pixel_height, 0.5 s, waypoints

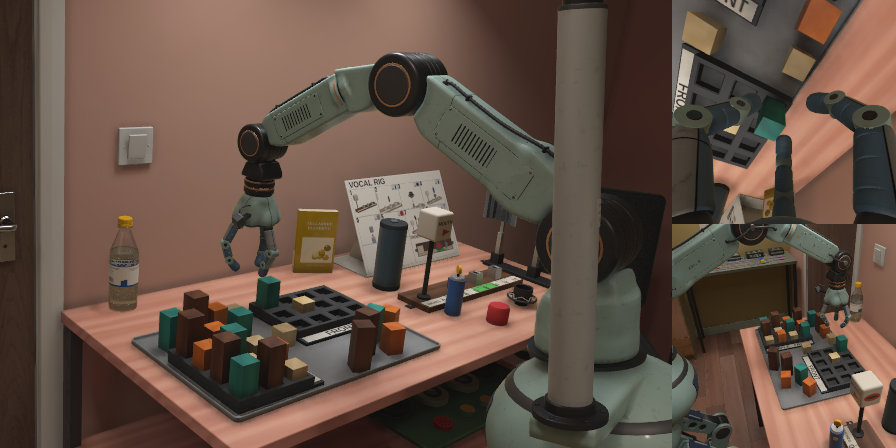R -114 518 1434, -1 100 1, -68 -1 73, 49, tips 0 -33 146, 28 16 146, -28 16 147. Base. Camera 646, 3 28 96, 99 -11 0

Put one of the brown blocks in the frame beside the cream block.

R203275130499498500502t500500500i501501500m500500500 B500500500
